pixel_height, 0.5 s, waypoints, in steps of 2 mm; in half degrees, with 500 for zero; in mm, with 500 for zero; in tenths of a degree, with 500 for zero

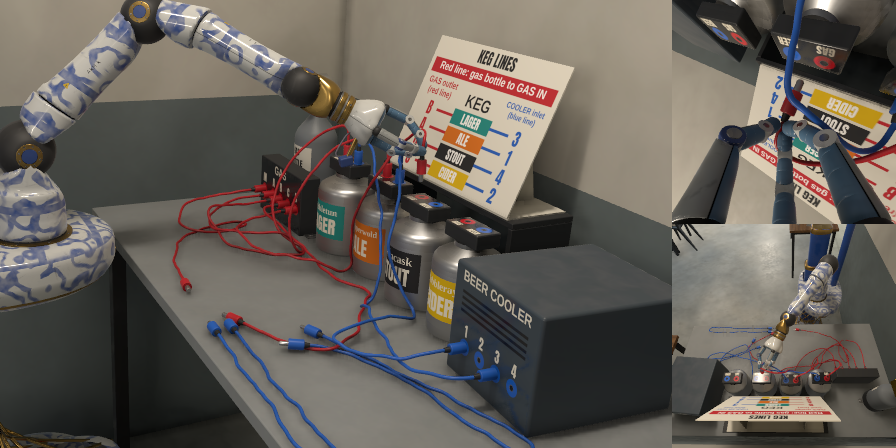R 183 407 1623, 91 40 -4, 5 -3 100, 2, tips 0 -13 148, 5 4 147, -6 5 147. Base. Camera 1478, 2 33 94, 100 -6 0

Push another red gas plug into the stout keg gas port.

R418156526501500499498t500507497i494495496m505496497 B500500500
